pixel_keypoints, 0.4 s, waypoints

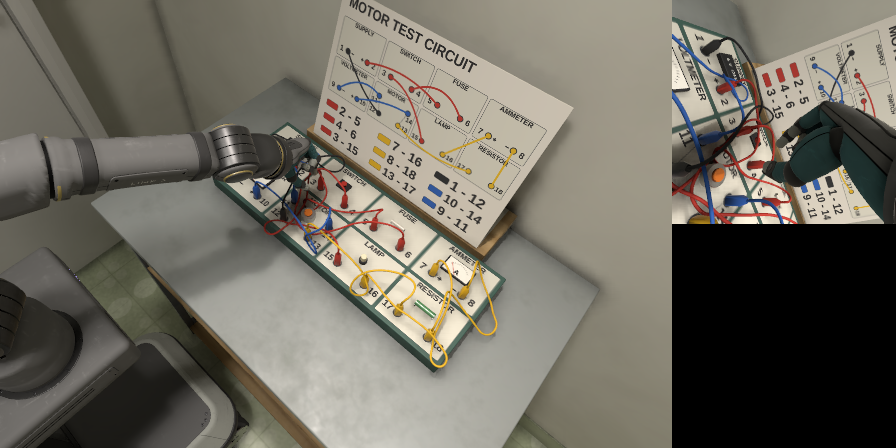R -47 -83 775, 32 54 78, 41 -82 39, 12, tips 13 22 104, 13 56 105, 5 36 63. Base. Camera 744, 4 -54 -84

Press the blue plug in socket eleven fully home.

R411330557445421515457400518t500499500i500501500m500500499 B500500500
